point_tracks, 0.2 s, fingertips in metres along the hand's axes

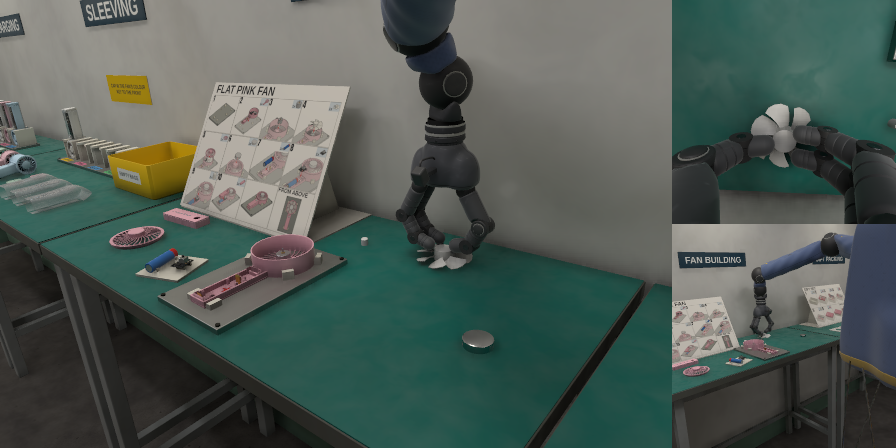R 177 39 844, 7 93 36, -73 -20 65, 19, tips 0 -22 159, 15 19 160, -15 19 160. Base. Camera 376, -7 -93 -36
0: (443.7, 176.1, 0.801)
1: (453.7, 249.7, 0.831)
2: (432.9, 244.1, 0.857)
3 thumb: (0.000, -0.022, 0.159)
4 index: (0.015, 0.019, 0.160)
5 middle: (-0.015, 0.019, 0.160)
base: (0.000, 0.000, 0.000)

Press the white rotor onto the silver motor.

0: (435.1, 167.8, 0.796)
1: (441.3, 241.1, 0.831)
2: (428.5, 237.7, 0.847)
3 thumb: (0.000, -0.017, 0.156)
4 index: (0.015, 0.015, 0.159)
5 middle: (-0.015, 0.015, 0.159)
